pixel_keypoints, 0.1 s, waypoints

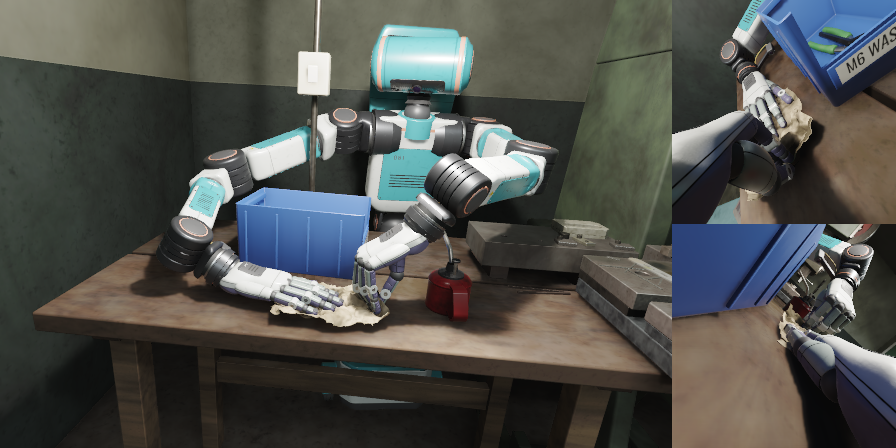R -82 173 679, 34 91 22, 93 -29 -22, 26, tips 55 104 74, 27 140 92, 4 150 97, -17 141 93, -39 120 81. L 68 124 640, -2 97 26, 100 3 -4, 0, tips 15 -46 122, 22 -57 122, 5 -56 122, -13 -52 119, -28 -54 107. Camera 1036, 5 -95 -29

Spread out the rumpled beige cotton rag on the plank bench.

R427567504442661506459656511t501500501i500492508m500486514r499496504l500499500 L535511502543616501528617502t504475485i498515495m500506497r500500500l500501500
